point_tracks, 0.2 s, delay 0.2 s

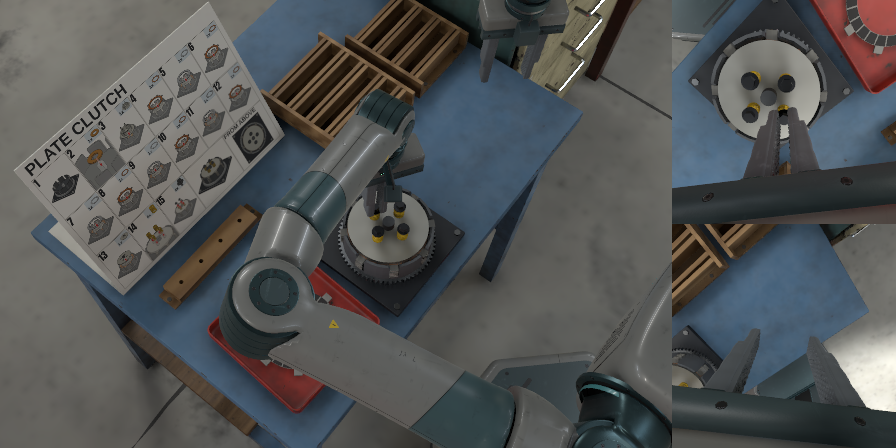R 285 -258 1423, 0 44 90, 99 -10 5, 60. L 66 -31 1412, -1 44 90, -95 28 -14, 11. Camera 2140, 0 -44 -90
0: (518.4, 23.3, 1.316)
1: (480.9, 72.0, 1.421)
2: (527.6, 67.9, 1.425)
10: (377.9, 168.9, 1.304)
11: (365.6, 207.2, 1.410)
12: (382.9, 202.1, 1.414)

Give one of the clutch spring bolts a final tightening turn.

0: (517.6, 23.2, 1.316)
1: (480.3, 71.9, 1.422)
2: (527.1, 67.7, 1.426)
10: (377.4, 172.4, 1.315)
11: (368.1, 209.2, 1.422)
12: (379.7, 207.1, 1.423)
